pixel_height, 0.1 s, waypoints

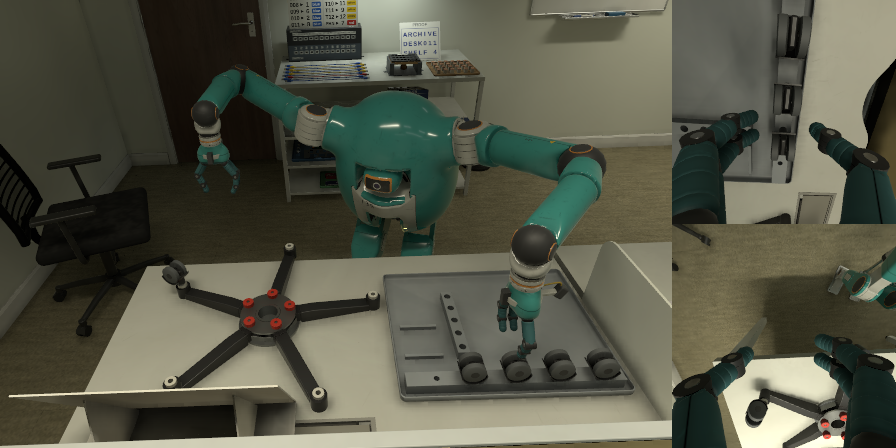R -374 680 1204, 0 100 -1, 100 0 1, 67, tips 0 -43 145, 12 41 147, -12 42 147. L 341 725 632, 5 100 -2, 4 -2 -100, 55, tips 0 37 146, 12 -36 147, -12 -36 147. Base. Camera 872, -2 56 83, 100 3 0

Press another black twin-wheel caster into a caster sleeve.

R219187193500501500501t500500500i500501500m500500500 L551337148501499502501t500499500i500499500m500499500 B500500500
